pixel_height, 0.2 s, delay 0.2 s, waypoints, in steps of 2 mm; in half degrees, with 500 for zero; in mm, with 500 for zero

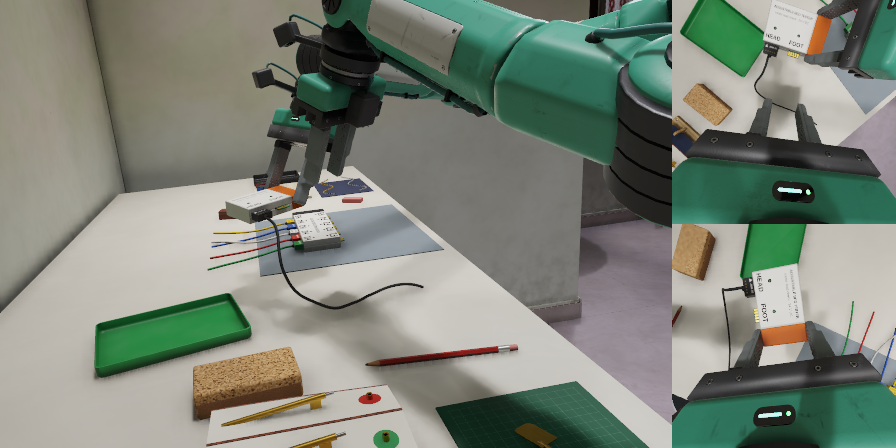R -92 176 795, -38 89 -26, -69 -8 72, 59. L -26 125 682, -30 92 26, 66 0 75, 34. Camera 1130, -3 28 96, 100 9 0

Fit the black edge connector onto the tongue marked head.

R260215466497518501490 L354159510502501499500
